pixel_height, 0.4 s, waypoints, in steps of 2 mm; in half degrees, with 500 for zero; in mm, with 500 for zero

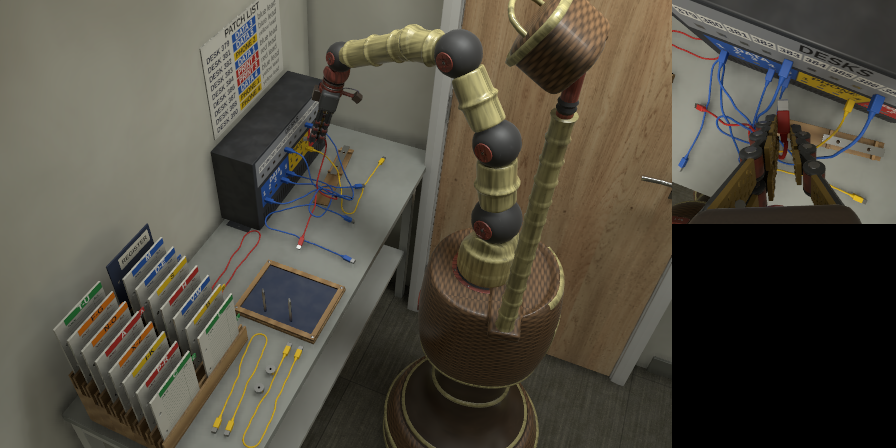R -58 1251 1637, -26 97 0, 2 0 100, 12. Camera 2308, 0 71 71, 100 0 0

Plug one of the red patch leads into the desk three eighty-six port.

R321126516502543511488
